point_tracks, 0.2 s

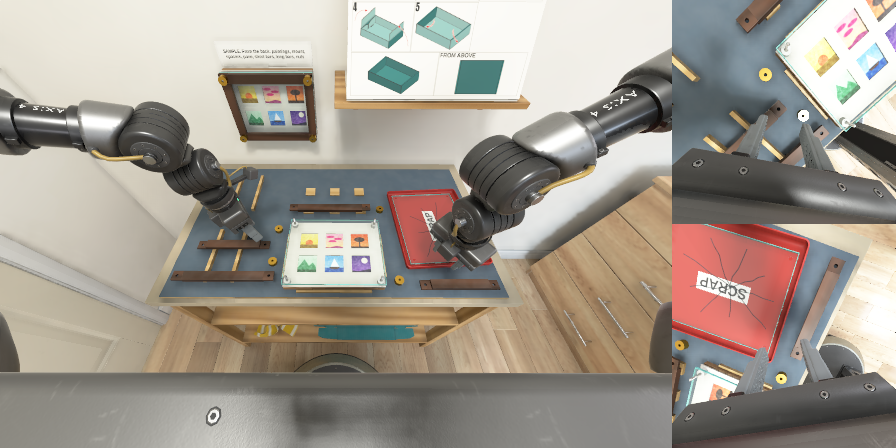R 266 77 537, 14 45 88, 56 70 -45, 46. L -217 15 584, 21 53 82, 56 62 -55, 46. Base. Head 0 53. Camera 594, 0 -61 -79
0: (464.2, 234.6, 0.432)
1: (435.6, 244.9, 0.552)
2: (457.0, 265.6, 0.523)
10: (223.3, 200.6, 0.486)
11: (256.5, 237.1, 0.566)
12: (247.6, 221.0, 0.602)
base: (0.000, 0.000, 0.000)
head: (0.001, 0.918)

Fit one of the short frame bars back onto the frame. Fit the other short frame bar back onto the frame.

0: (492.7, 239.7, 0.437)
1: (459.9, 252.7, 0.555)
2: (476.9, 276.9, 0.518)
10: (215.1, 197.6, 0.500)
11: (239.1, 238.6, 0.575)
12: (238.7, 219.8, 0.615)
